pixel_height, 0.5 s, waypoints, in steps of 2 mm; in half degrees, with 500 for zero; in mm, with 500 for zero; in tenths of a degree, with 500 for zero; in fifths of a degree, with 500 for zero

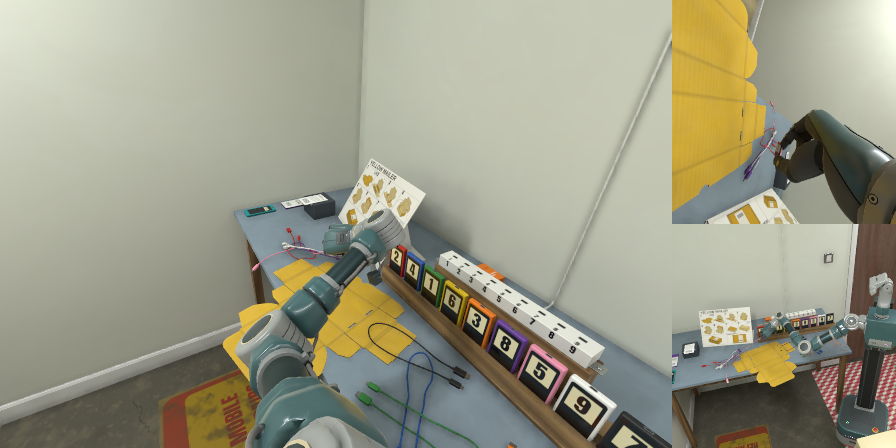R 9 470 709, 5 70 71, -100 0 7, 3, tips 15 34 123, 16 60 124, 7 45 62, -10 43 56, -22 42 51. Base. Head -84 28. Camera 1439, 0 47 88, 100 0 0

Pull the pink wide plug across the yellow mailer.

R338237508500500500497t503520492i504479491m500500501r500500500l500500500 B500500500 E501500
